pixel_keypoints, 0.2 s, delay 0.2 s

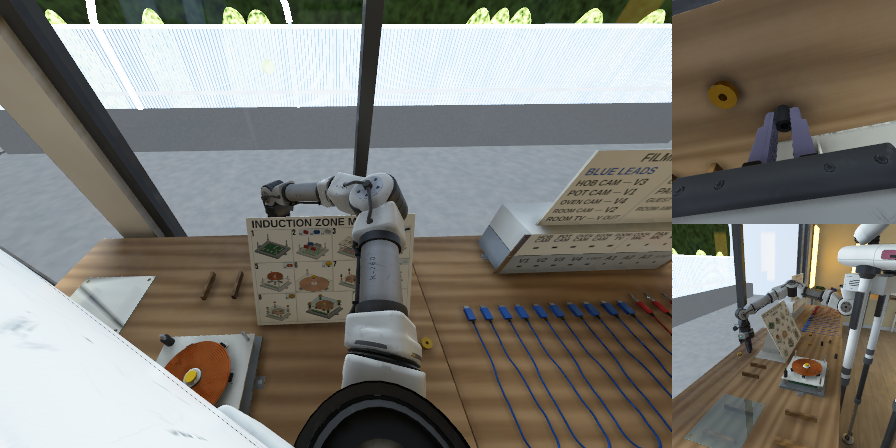R -178 96 786, 1 84 54, 100 -3 3, 16. Base. Camera 627, 0 -73 -68

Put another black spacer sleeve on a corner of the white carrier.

R441476450444523453449524453 B500500500
